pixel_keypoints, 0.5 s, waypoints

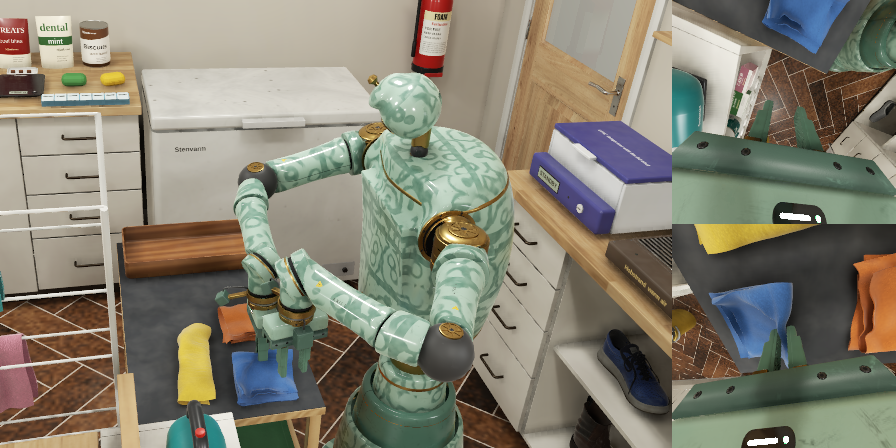R -159 277 1663, -6 92 40, -29 -40 87, 10. L -81 268 1449, -8 86 50, 90 -16 42, 31. Base. Camera 1132, 8 -86 -50

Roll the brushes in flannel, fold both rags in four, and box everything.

R428602491427680494425670491 L460635500 B500500500
